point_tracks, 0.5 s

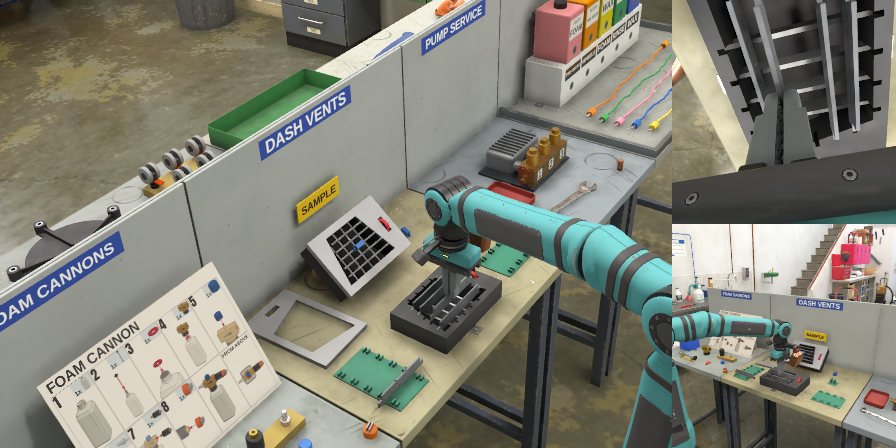R 241 138 1777, 8 81 57, -77 -31 55, 2. Camera 1234, -8 -81 -58
0: (450.5, 243.1, 1.708)
1: (455.2, 291.3, 1.770)
2: (446.1, 287.4, 1.783)

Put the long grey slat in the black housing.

0: (449.9, 243.7, 1.708)
1: (454.2, 291.5, 1.771)
2: (446.0, 288.1, 1.782)
